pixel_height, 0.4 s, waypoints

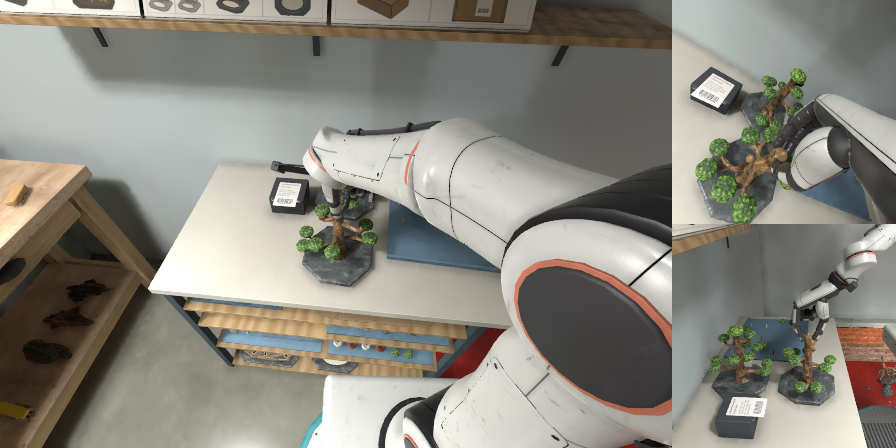R 9 561 539, -1 100 0, 26 0 97, 19, tips 21 46 176, 34 87 178, 9 86 178, -14 57 93, -30 55 85. Base. Camera 786, 0 76 65, 100 0 0

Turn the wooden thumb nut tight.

R338206224500582499485t501508497i499497499m499496498r500500496l500501496 B500500500
